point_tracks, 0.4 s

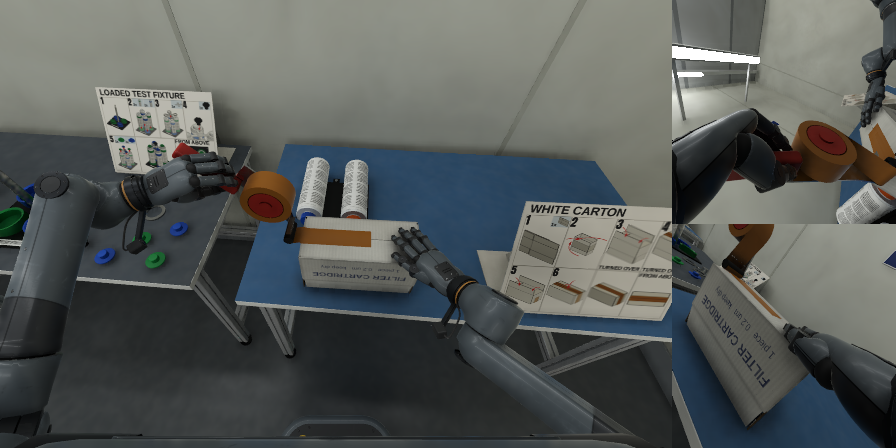R 188 121 696, -15 29 95, -38 -90 21, 28, tips 58 103 74, 33 142 96, 6 153 101, -22 144 97. L -222 -82 580, 65 -12 75, -65 41 64, 16, tips 16 -29 124, 25 -61 125, 6 -62 125, -14 -62 121. Base. Head 0 52. Camera 1518, 0 -62 -78
0: (436.8, 265.7, 0.582)
1: (417.0, 282.4, 0.691)
2: (408.3, 263.8, 0.701)
3: (0.058, 0.103, 0.074)
4: (0.033, 0.142, 0.096)
5: (0.006, 0.153, 0.101)
6: (-0.022, 0.144, 0.097)
10: (159.6, 183.5, 0.491)
11: (221.9, 186.7, 0.592)
12: (229.1, 177.8, 0.569)
13: (0.016, -0.029, 0.124)
14: (0.025, -0.061, 0.125)
15: (0.006, -0.062, 0.125)
16: (-0.014, -0.062, 0.121)
base: (0.000, 0.000, 0.000)
head: (0.001, 0.902)

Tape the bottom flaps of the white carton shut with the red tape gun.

0: (435.1, 267.0, 0.593)
1: (415.9, 283.4, 0.700)
2: (409.6, 270.6, 0.709)
4: (0.032, 0.133, 0.105)
5: (0.006, 0.141, 0.113)
6: (-0.021, 0.141, 0.101)
10: (148.0, 207.5, 0.547)
11: (212.1, 198.2, 0.624)
12: (212.8, 192.4, 0.608)
13: (0.022, -0.066, 0.108)
14: (0.023, -0.038, 0.114)
15: (0.006, -0.053, 0.121)
16: (-0.014, -0.056, 0.119)
head: (0.001, 0.904)
